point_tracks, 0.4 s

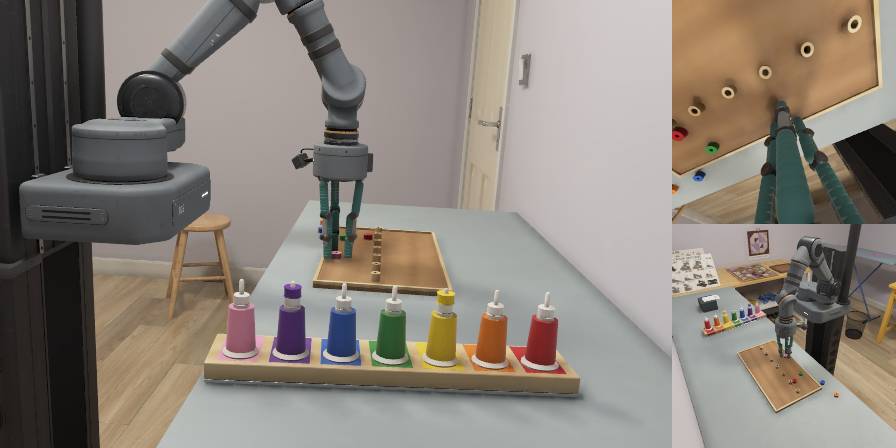R 1 47 1196, -4 98 22, 20 22 -95, 30. Base. Camera 335, 5 -97 -22
0: (338.3, 185.3, 1.171)
1: (333.0, 244.6, 1.220)
2: (338.4, 251.3, 1.173)
base: (0.000, 0.000, 0.000)

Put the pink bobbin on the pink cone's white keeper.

0: (338.3, 185.3, 1.170)
1: (333.9, 245.6, 1.213)
2: (337.6, 250.3, 1.180)
